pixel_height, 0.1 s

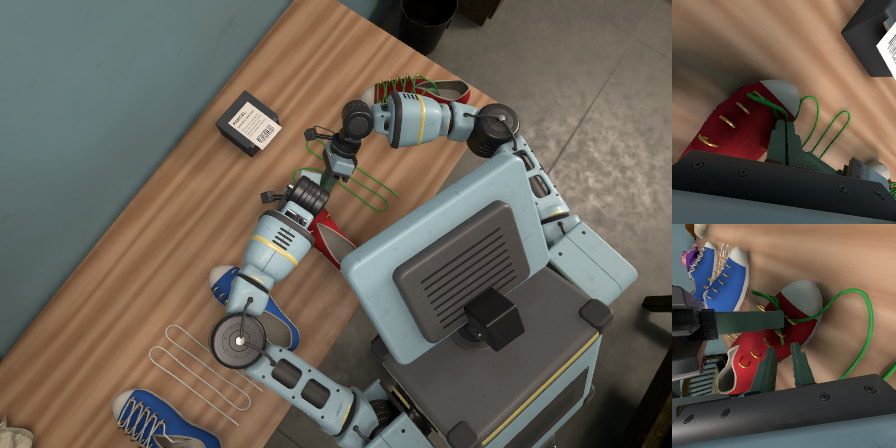R -21 1111 292, -38 67 -64, -17 63 76, 20. L -68 1103 282, -10 96 27, 21 -24 95, 1. Base. Camera 1175, 1 98 19, 100 -1 0

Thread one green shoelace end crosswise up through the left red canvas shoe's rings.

R322191064 L303194071500500500499 B500500500
